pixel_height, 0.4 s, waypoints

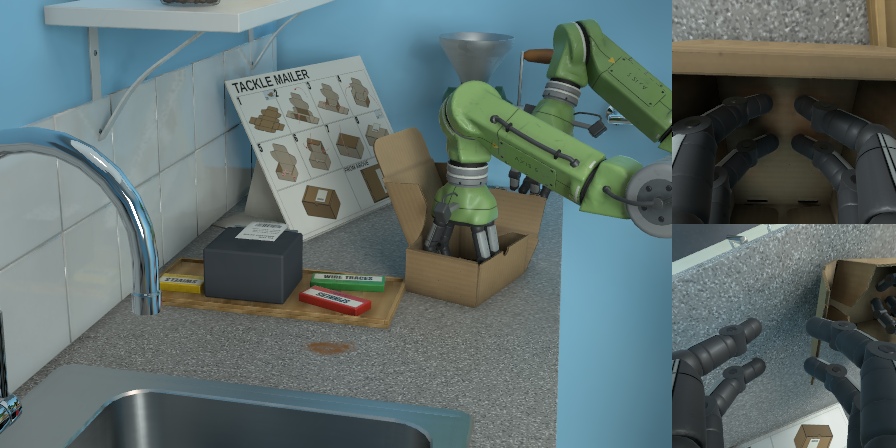R 331 427 1567, -31 91 -28, -46 -40 -79, 33, tips 19 -24 147, 18 25 147, -18 24 147, -18 -24 147. L 195 515 1371, -1 100 0, -84 -1 55, 16, tips 18 15 146, 18 -17 146, -18 -12 146, -18 15 146. Base. Camera 532, 0 30 95, 100 -1 0

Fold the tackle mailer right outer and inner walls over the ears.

R517200092490499507499t500501500i500500500m500501500r500500500 L459286003499500499509t501506502i500497502m500495501r500502501 B500500500
